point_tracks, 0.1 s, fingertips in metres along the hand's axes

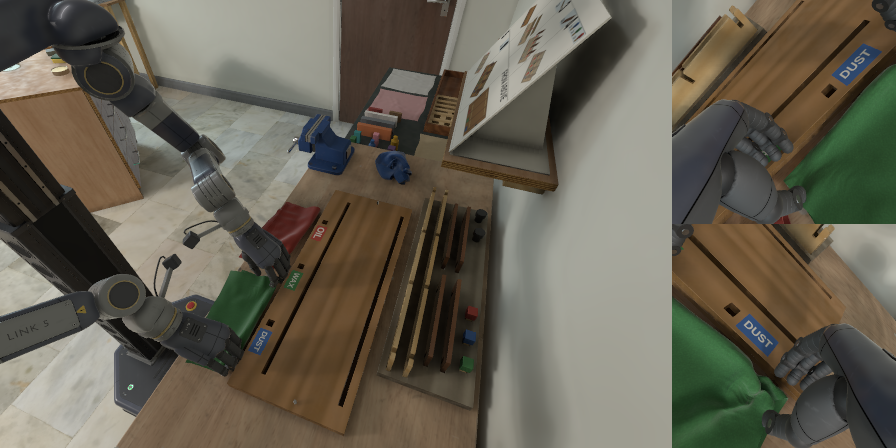R -235 258 669, -1 68 74, 99 12 -10, 35, tips 15 22 124, 21 72 125, 4 72 125, -13 73 122, -27 74 109. L -169 126 791, -1 67 74, -85 -40 36, 35, tips 15 -22 124, 21 -72 125, 4 -72 125, -13 -73 122, -28 -74 109. Base. Camera 720, 1 -68 -74
0: (202.9, 323.0, 0.581)
1: (206.8, 347.6, 0.672)
2: (232.5, 351.9, 0.666)
3 thumb: (0.015, 0.022, 0.124)
4 index: (0.021, 0.072, 0.125)
5 middle: (0.004, 0.072, 0.125)
6 ring: (-0.013, 0.073, 0.122)
7 little: (-0.027, 0.074, 0.109)
10: (256.3, 244.3, 0.703)
11: (256.1, 270.5, 0.801)
12: (273.6, 280.8, 0.782)
13 thumb: (0.015, -0.022, 0.124)
14 index: (0.021, -0.072, 0.125)
15 middle: (0.004, -0.072, 0.125)
16 ring: (-0.013, -0.073, 0.122)
17 little: (-0.028, -0.074, 0.109)
base: (0.000, 0.000, 0.000)

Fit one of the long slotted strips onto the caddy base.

0: (199.8, 320.3, 0.570)
1: (203.5, 345.6, 0.661)
2: (231.1, 350.1, 0.655)
3 thumb: (0.015, 0.021, 0.124)
4 index: (0.021, 0.073, 0.125)
5 middle: (0.004, 0.073, 0.125)
6 ring: (-0.013, 0.074, 0.122)
7 little: (-0.028, 0.076, 0.109)
10: (255.3, 239.2, 0.693)
11: (254.8, 266.1, 0.792)
12: (273.4, 277.0, 0.771)
13 thumb: (0.015, -0.020, 0.124)
14 index: (0.021, -0.073, 0.125)
15 middle: (0.004, -0.073, 0.125)
16 ring: (-0.013, -0.074, 0.122)
17 little: (-0.028, -0.076, 0.109)
